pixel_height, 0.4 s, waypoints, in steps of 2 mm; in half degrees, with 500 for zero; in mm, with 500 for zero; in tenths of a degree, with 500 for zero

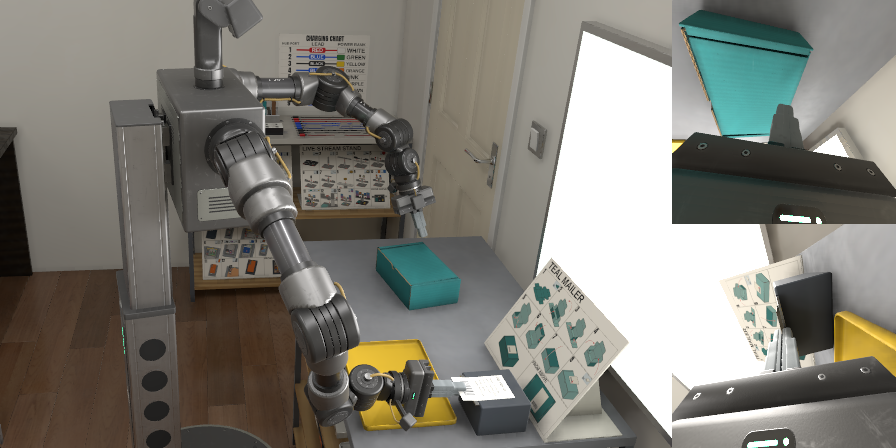R 304 943 1227, 98 10 18, -10 99 -2, 0. L 288 882 1845, 34 92 -20, 90 -26 34, 0. Base. Camera 1821, 2 43 90, 100 -5 0

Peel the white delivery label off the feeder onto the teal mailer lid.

R460378452500500502501 L421231469500500500501 B500500500
